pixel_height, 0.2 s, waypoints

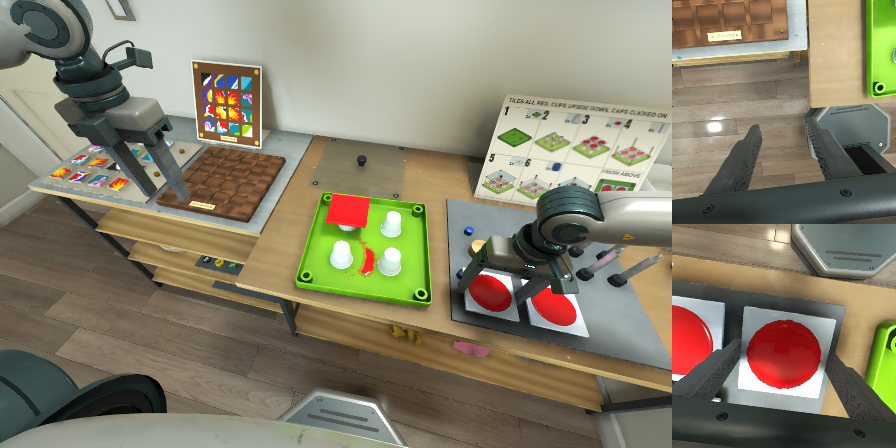R 348 548 260, 0 100 0, -97 0 24, 107. L -319 329 360, 0 100 0, 99 0 -17, 60. Base. Camera 587, 0 76 64, 100 0 0

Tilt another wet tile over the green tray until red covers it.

R489283071500500500490 L165189257500500500500 B500500500
